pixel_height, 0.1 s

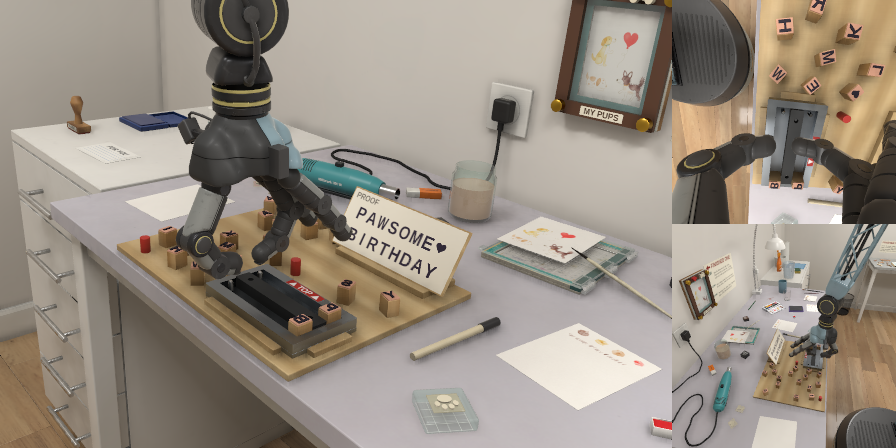R -82 338 691, 3 100 3, 70 -4 71, 18, tips 0 -22 158, 30 124 157, 0 20 161, -30 124 157. Base. Camera 399, 2 38 92, 100 -5 0

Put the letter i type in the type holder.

R218244061499494502501t500500500i500500500m500500500r500500500 B500500500
